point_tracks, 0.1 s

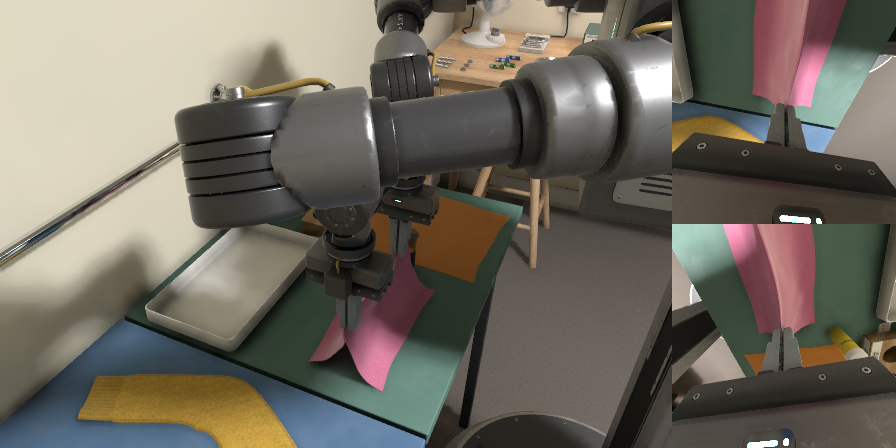R 107 40 980, 1 83 56, -90 -24 37, 2. L 19 139 837, 1 82 57, 90 24 -37, 2. Base. Camera 685, -1 -83 -56
0: (402.1, 185.1, 0.913)
1: (404.2, 248.0, 0.976)
2: (391.8, 244.6, 0.984)
10: (348.2, 253.0, 0.769)
11: (355.4, 320.9, 0.833)
12: (341.5, 316.2, 0.841)
base: (0.000, 0.000, 0.000)

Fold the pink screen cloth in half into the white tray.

0: (402.4, 159.8, 0.884)
1: (405.7, 226.4, 0.946)
2: (391.2, 222.6, 0.956)
10: (346.7, 225.6, 0.740)
11: (353.9, 298.1, 0.804)
12: (341.0, 294.1, 0.811)
